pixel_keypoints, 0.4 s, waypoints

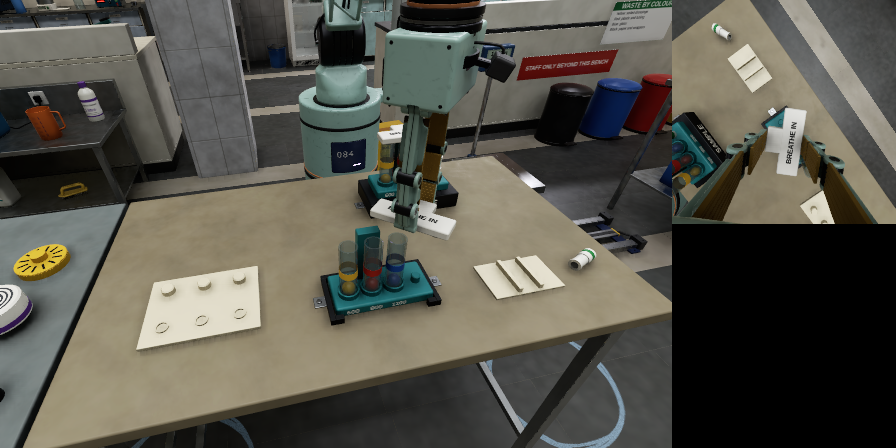R 124 -32 541, 3 79 61, -52 54 -66, 65. Base. Camera 1369, -2 -79 -61

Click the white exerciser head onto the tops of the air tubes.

R565355496561447499555489495 B500500500
